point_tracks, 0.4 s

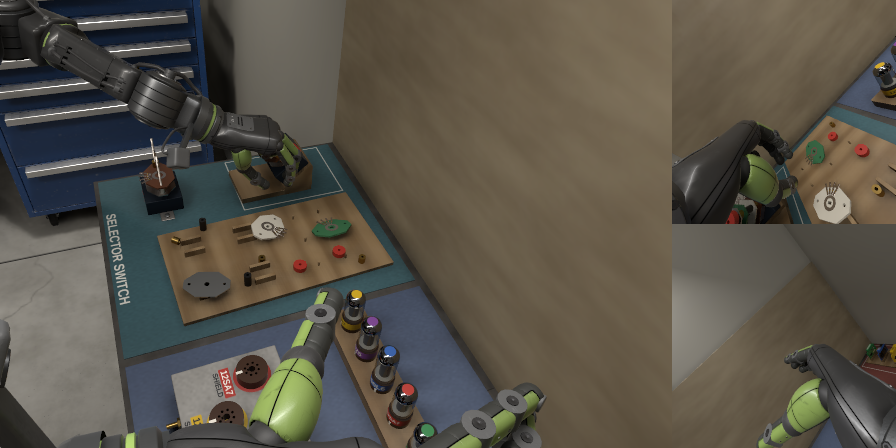R 44 71 291, 54 -43 72, 83 39 -39, 96, tips 15 -12 123, 21 106 124, 4 106 125, -13 107 122, -28 104 102. L -99 -73 878, 23 60 77, -96 28 7, 22, tips 15 -28 124, 24 -65 125, 6 -65 125, -10 -40 66, -22 -39 60. Base. Camera 684, 9 -72 -69
0: (279.0, 545.2, 0.205)
1: (327.4, 305.1, 0.314)
2: (519.4, 410.4, 0.269)
3: (0.015, -0.012, 0.123)
4: (0.021, 0.106, 0.124)
5: (0.004, 0.106, 0.125)
6: (-0.013, 0.107, 0.122)
7: (-0.028, 0.104, 0.102)
10: (248.2, 124.3, 0.786)
11: (262.0, 182.2, 0.880)
12: (286.7, 174.9, 0.876)
13: (0.015, -0.028, 0.124)
14: (0.024, -0.065, 0.125)
15: (0.006, -0.065, 0.125)
16: (-0.010, -0.040, 0.066)
17: (-0.022, -0.039, 0.060)
base: (0.000, 0.000, 0.000)

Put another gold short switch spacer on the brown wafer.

0: (279.3, 546.7, 0.205)
1: (327.4, 305.9, 0.314)
2: (519.6, 411.2, 0.268)
10: (329.6, 155.0, 0.788)
11: (321.3, 215.1, 0.872)
12: (346.8, 210.2, 0.877)
13: (0.015, -0.027, 0.124)
17: (-0.021, -0.039, 0.060)
